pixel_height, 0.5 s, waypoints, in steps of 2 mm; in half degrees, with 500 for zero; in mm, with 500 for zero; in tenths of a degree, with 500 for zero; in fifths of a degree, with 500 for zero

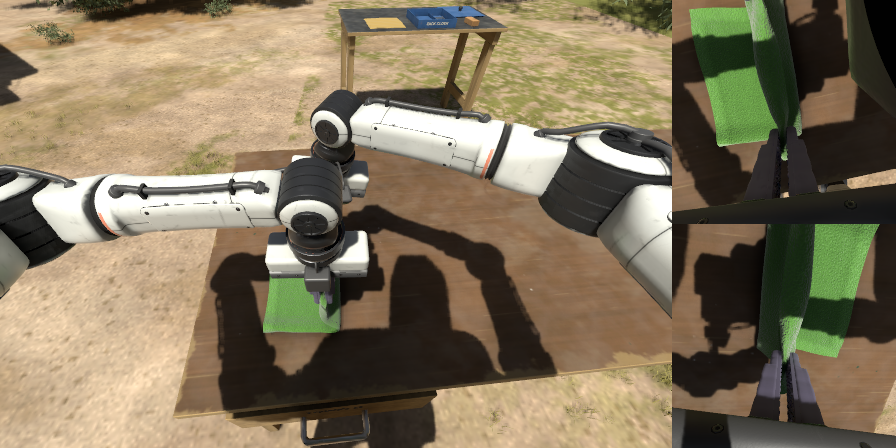R -30 453 405, -13 98 15, -99 -12 -3, 8. L -22 453 234, 1 99 10, 100 -1 1, 8. Base. Head 0 49. Camera 1367, 0 75 66, 100 0 0

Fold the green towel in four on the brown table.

R306230442502500502497 L304302442500501496498 B500500500
